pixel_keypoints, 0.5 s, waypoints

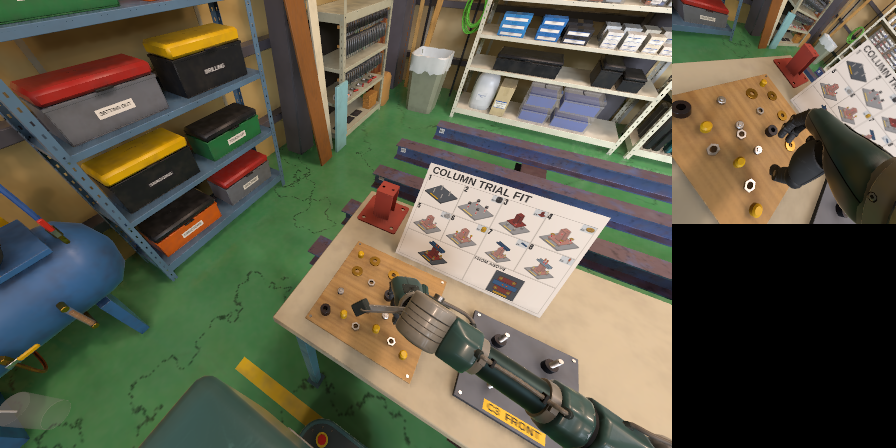R 143 201 619, 1 66 75, 15 -74 65, 44, tips 15 18 124, 24 76 125, 6 76 125, -10 41 66, -21 39 59. Base. Head 32 48. Camera 1559, 0 -67 -75

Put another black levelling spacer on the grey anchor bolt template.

R491579582491629576494599565t500500500i500500500l500500500 B500500500
